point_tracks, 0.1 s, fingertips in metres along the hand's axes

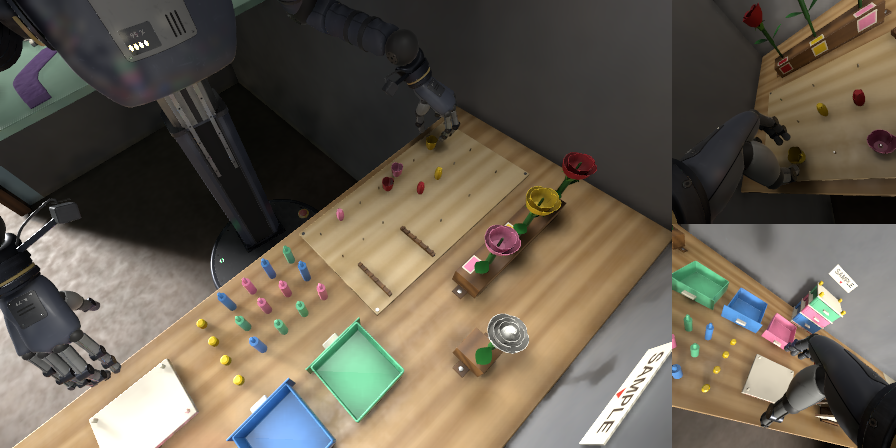R -365 174 557, 10 51 85, 54 70 -48, 96, tips 15 -12 123, 21 106 124, 4 106 125, -13 107 122, -28 104 102. L 247 -236 912, 10 51 85, -87 -37 32, 40, tips 15 -19 124, 24 -74 125, 6 -74 126, -10 -40 66, -22 -39 59. Base. Camera 742, -10 -51 -85
0: (37.6, 311.6, 0.454)
1: (92.0, 304.9, 0.584)
2: (108.5, 368.2, 0.529)
3 thumb: (0.015, -0.012, 0.123)
4 index: (0.021, 0.106, 0.124)
5 middle: (0.004, 0.106, 0.125)
6 ring: (-0.013, 0.107, 0.122)
7 little: (-0.028, 0.104, 0.102)
10: (439.1, 91.3, 0.810)
11: (420.7, 126.9, 0.922)
12: (443.4, 133.7, 0.903)
13 thumb: (0.015, -0.019, 0.124)
14 index: (0.024, -0.074, 0.125)
15 middle: (0.006, -0.074, 0.126)
16 ring: (-0.010, -0.040, 0.066)
17 little: (-0.022, -0.039, 0.059)
base: (0.000, 0.000, 0.000)

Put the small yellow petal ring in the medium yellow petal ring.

0: (37.7, 311.6, 0.454)
1: (92.0, 304.9, 0.584)
2: (108.6, 368.3, 0.529)
10: (437.6, 99.1, 0.828)
11: (420.5, 133.3, 0.940)
12: (441.2, 139.7, 0.922)
13 thumb: (0.015, -0.024, 0.124)
14 index: (0.024, -0.072, 0.125)
15 middle: (0.006, -0.071, 0.125)
16 ring: (-0.010, -0.040, 0.065)
17 little: (-0.021, -0.039, 0.059)
